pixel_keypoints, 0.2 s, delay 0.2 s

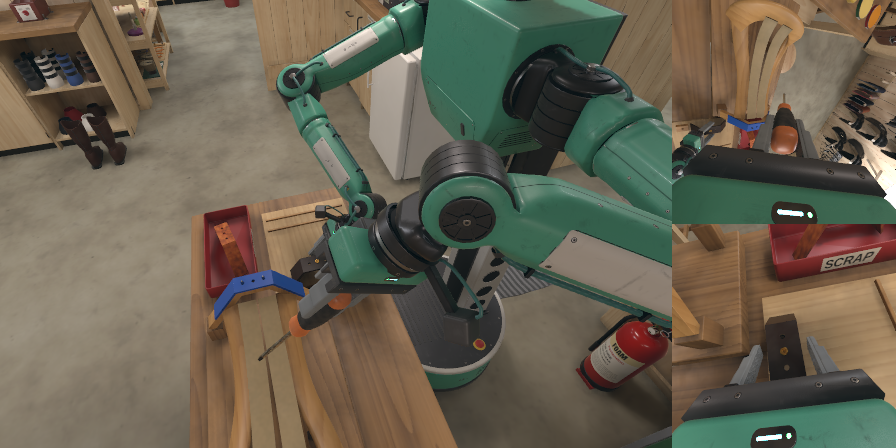R -49 101 935, -59 66 46, -26 -70 66, 66. L -15 95 419, -58 58 57, -76 -13 -64, 29. Base. Camera 798, -3 -68 -73

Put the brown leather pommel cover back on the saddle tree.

R508512500482567514478546487 L555537500475620512497620488 B500500500
